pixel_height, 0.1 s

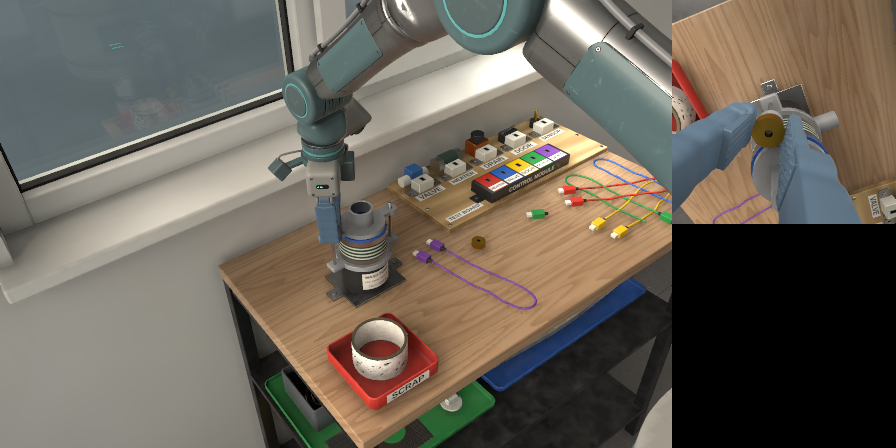R -57 634 820, 0 100 6, 5 -6 100, 25. Camera 783, -5 61 79, 100 8 0

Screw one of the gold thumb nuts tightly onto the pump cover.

R332222149500514499515
